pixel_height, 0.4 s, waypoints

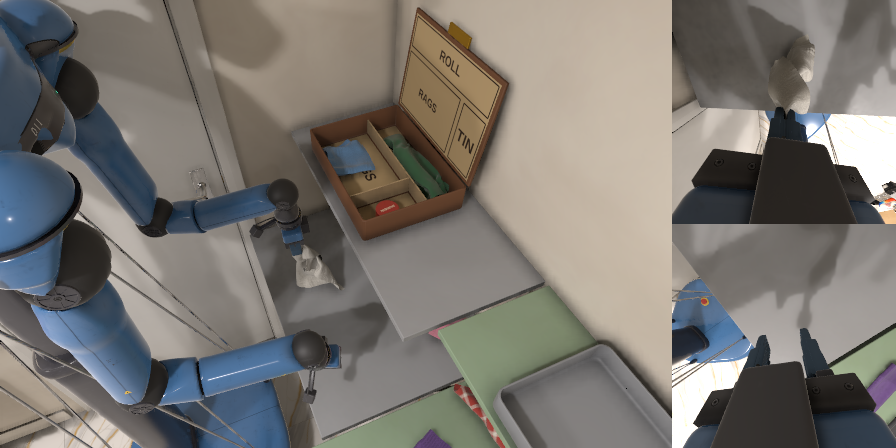R -81 1094 493, 11 95 30, 99 -10 -3, 45. L -163 992 774, 2 100 4, 22 3 -97, 3. Base. Camera 1196, -4 75 65, 100 5 0

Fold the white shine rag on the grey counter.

R326361102 L293243228504530495502 B500500500
